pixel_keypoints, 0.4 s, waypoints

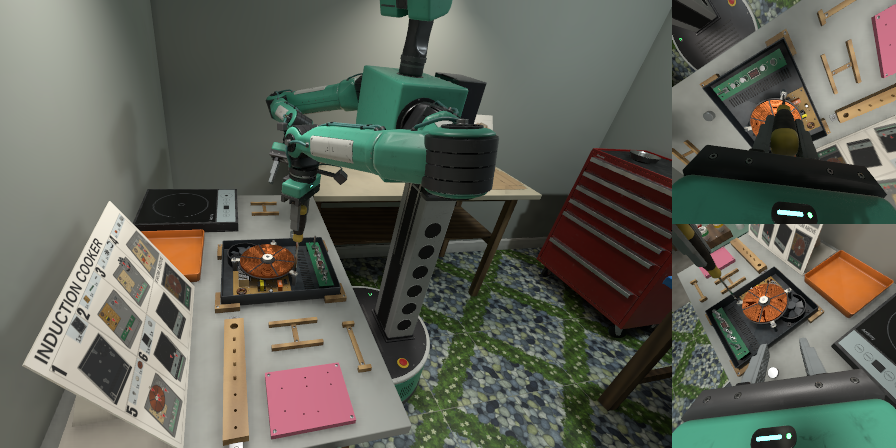R -176 -133 1106, -27 93 -24, -96 -23 16, 45. L -94 -5 881, -13 86 50, -40 41 -82, 29. Base. Camera 661, 12 -86 -50

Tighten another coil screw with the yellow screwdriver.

R455386500 L465428498463497512462491485 B500500500
